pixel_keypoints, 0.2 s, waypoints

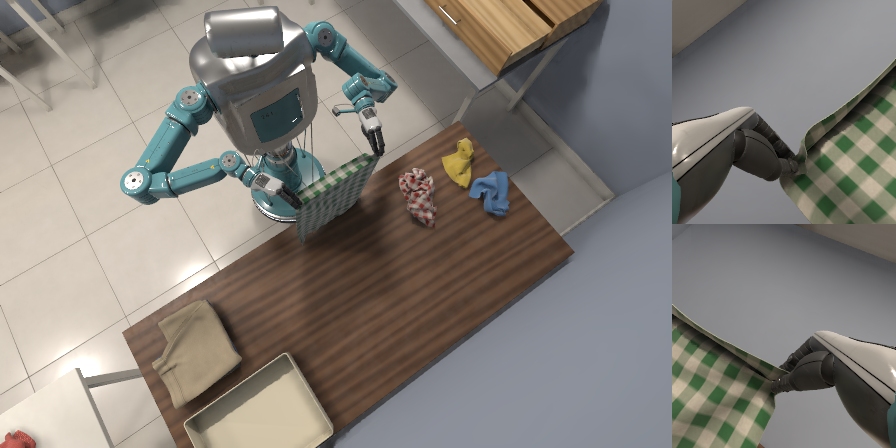R -119 -64 1103, 68 54 50, 47 21 -86, 0, tips 14 40 126, 21 51 126, 4 50 126. L 130 -226 1153, 28 86 42, -24 -36 90, 0, tips 14 -34 125, 17 -47 124, 5 -48 126. Base. Camera 1487, 0 -29 -96

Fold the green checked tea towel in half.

R435445512464478513466481513t504527490i499482493m501491495 L535350512542404512545406513t503477492i502512495m500508496
